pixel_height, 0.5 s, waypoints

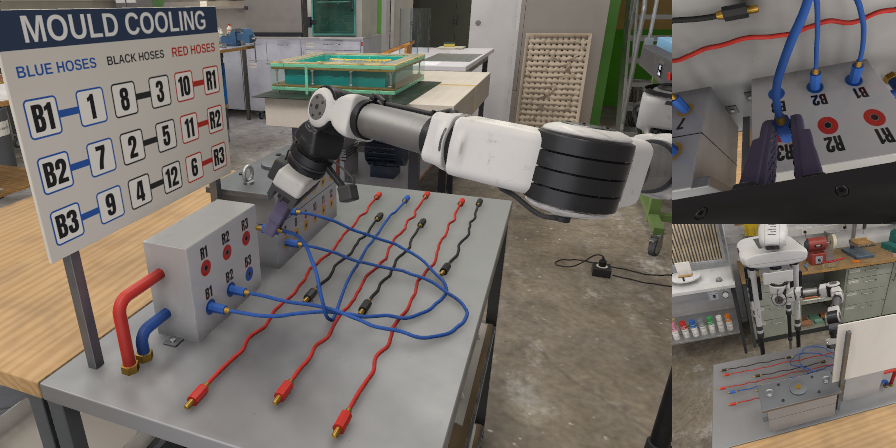R -109 339 814, -48 87 14, -30 -1 -95, 14. Base. Camera 489, -1 38 92, 100 2 0

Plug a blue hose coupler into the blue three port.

R269271056500509500486 B500500500
